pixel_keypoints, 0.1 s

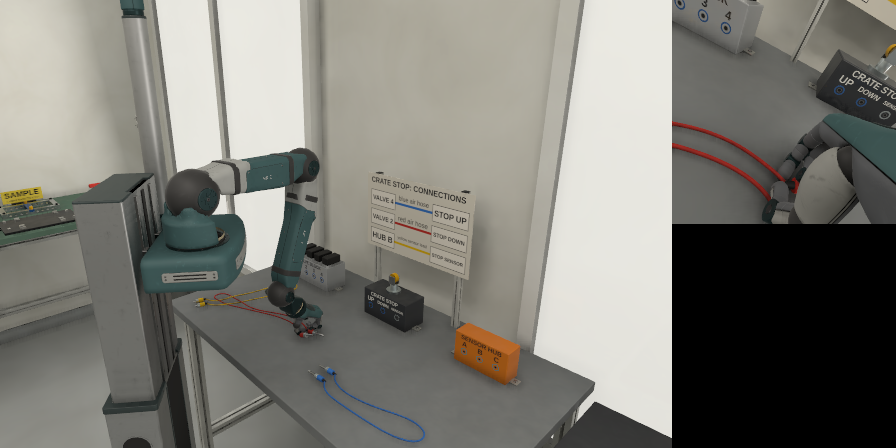R -90 341 1488, -12 85 51, 84 -19 50, 0, tips 17 33 106, 19 54 108, 6 43 73. Base. Camera 1625, -1 -94 -33

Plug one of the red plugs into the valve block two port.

R474617500468662500473659500t500499500i501495499m500500502 B500500500
